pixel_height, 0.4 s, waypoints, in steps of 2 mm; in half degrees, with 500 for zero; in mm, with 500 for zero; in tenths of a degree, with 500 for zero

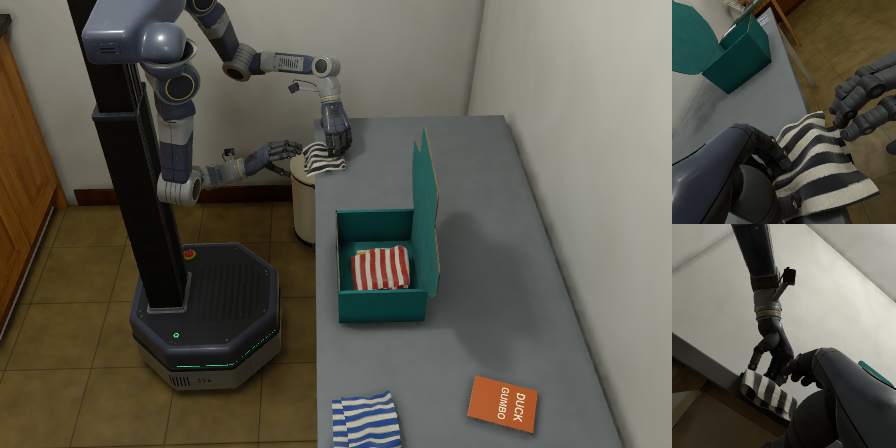R -135 1251 1583, 93 36 9, 36 -93 3, 88, tips 15 -5 124, 21 98 126, 4 98 126, -12 98 121, -28 99 105. L -21 1226 1603, 1 100 -3, -22 3 98, 27, tips 15 -26 124, 21 -67 125, 4 -68 125, -12 -62 122, -28 -64 109. Base. Camera 2044, 0 69 72, 100 0 0

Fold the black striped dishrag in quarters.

R297157401500501495498t501500500i500501500m500501500r500499500l500499500 L330149408500500500499t501499500i500500500m500500500r500500500l500500500 B500500500
